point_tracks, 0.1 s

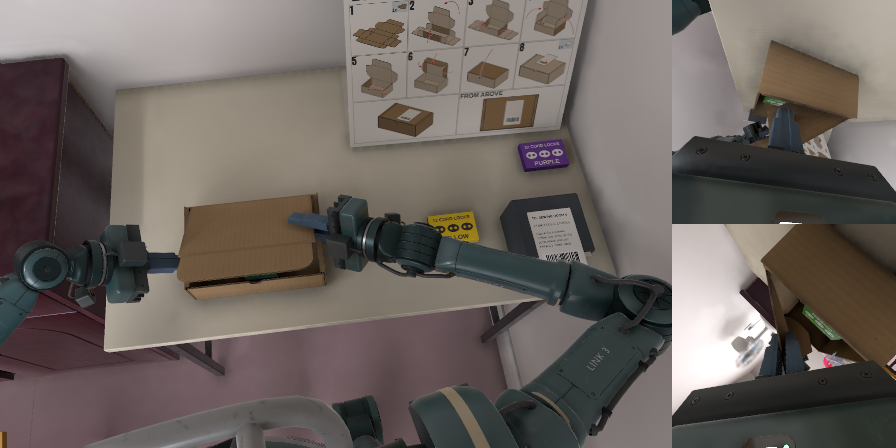R -62 -1 880, -88 -18 44, 11 83 55, 7. L -248 63 877, 76 3 65, -28 -89 37, 0. Base. Camera 1709, -1 -38 -92
0: (363.3, 236.0, 0.828)
1: (295.7, 215.3, 0.873)
2: (298.1, 228.9, 0.888)
10: (106.8, 262.8, 0.799)
11: (182.0, 256.1, 0.881)
12: (184.1, 267.3, 0.874)
base: (0.000, 0.000, 0.000)

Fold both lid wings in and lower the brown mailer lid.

0: (363.6, 236.3, 0.830)
1: (296.6, 216.8, 0.877)
2: (298.9, 229.0, 0.890)
10: (107.2, 262.5, 0.800)
11: (182.2, 255.7, 0.882)
12: (184.4, 267.2, 0.874)
